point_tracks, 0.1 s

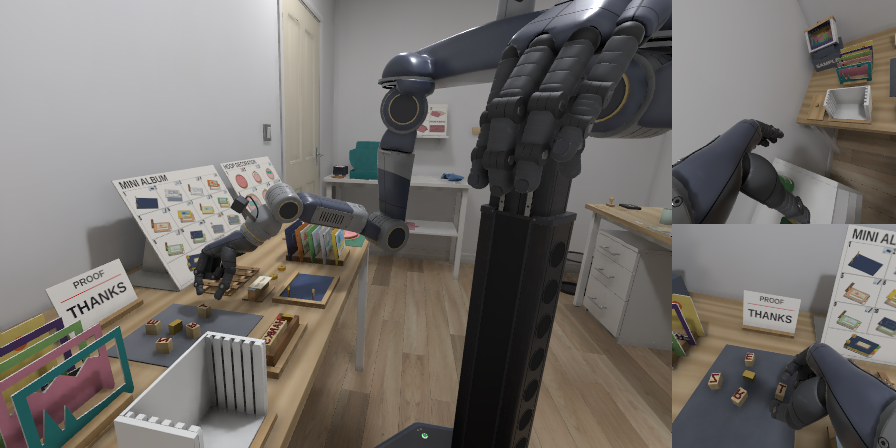R -260 137 703, -20 96 -20, -92 -12 37, 18, tips 15 24 124, 15 70 125, 7 44 74, -10 40 66, -22 39 60. L 152 -43 261, -1 96 26, 84 -13 53, 96, tips 15 12 123, 21 -106 124, 4 -106 125, -13 -107 122, -28 -104 102. Base. Camera 384, 2 -97 -26
0: (224.1, 233.4, 0.726)
1: (216.0, 291.4, 0.695)
2: (201.5, 287.9, 0.710)
3: (0.015, 0.024, 0.124)
4: (0.015, 0.070, 0.125)
5: (0.007, 0.044, 0.074)
6: (-0.010, 0.040, 0.066)
7: (-0.022, 0.039, 0.060)
10: (562.9, -12.6, 0.230)
11: (569.1, 164.0, 0.292)
12: (487.6, 171.2, 0.231)
13: (0.015, 0.012, 0.123)
14: (0.021, -0.106, 0.124)
15: (0.004, -0.106, 0.125)
16: (-0.013, -0.107, 0.122)
17: (-0.028, -0.104, 0.102)
base: (0.000, 0.000, 0.000)

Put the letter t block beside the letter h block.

0: (224.1, 233.1, 0.727)
1: (215.8, 291.1, 0.696)
2: (201.4, 287.6, 0.710)
4: (0.015, 0.069, 0.125)
7: (-0.021, 0.039, 0.060)
10: (562.6, -12.7, 0.230)
11: (568.8, 163.8, 0.292)
12: (487.3, 171.2, 0.231)
